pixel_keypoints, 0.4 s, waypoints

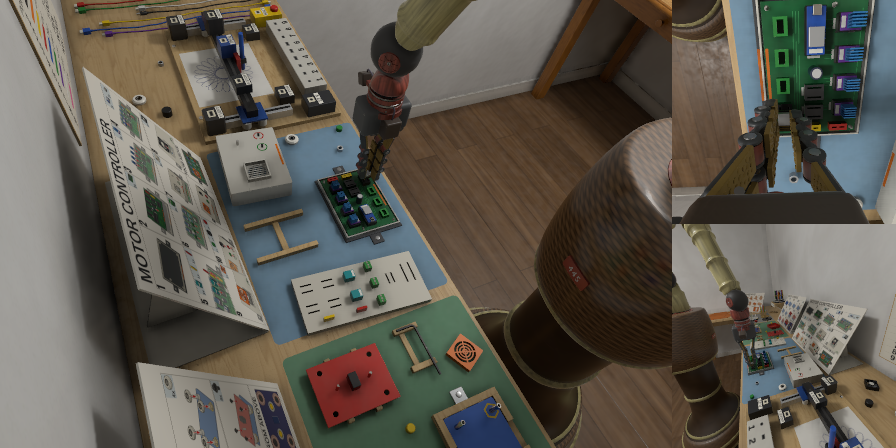R 66 -115 958, -11 58 81, -91 26 -31, 11. Base. Camera 755, 10 -58 -81

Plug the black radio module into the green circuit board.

R541353504535415502525419504 B500500500
